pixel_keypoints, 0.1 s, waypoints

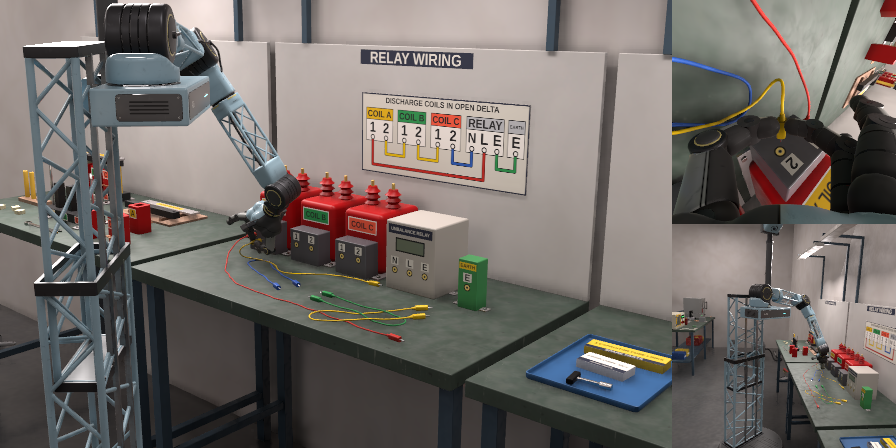R -259 54 2666, -38 54 76, -54 -79 29, 5, tips 0 -18 159, 30 95 176, 0 10 162, -30 94 176. Base. Camera 763, 0 -97 -24

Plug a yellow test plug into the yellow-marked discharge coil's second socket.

R433489502423524502420517501t500511493i500499500m500480487r500500500 B501500499
